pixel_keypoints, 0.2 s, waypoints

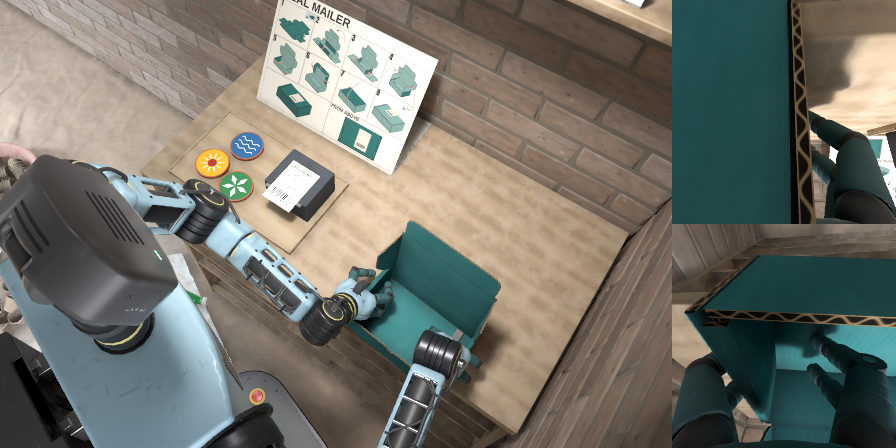R 234 265 1173, 29 21 93, -77 -52 36, 52, tips 19 -35 131, 19 33 130, -19 33 131, -19 -34 131. L 83 133 1234, 49 -20 85, -77 -56 31, 27, tips 18 22 131, 19 -21 131, -19 -21 131, -19 21 131. Base. Camera 1989, -1 -47 -88

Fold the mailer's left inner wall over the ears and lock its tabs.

R607693501628707502600678500t500500500m500501500r500499500 L512607484525577490545599488t500503500i500496500m500496500r500504500 B500500500
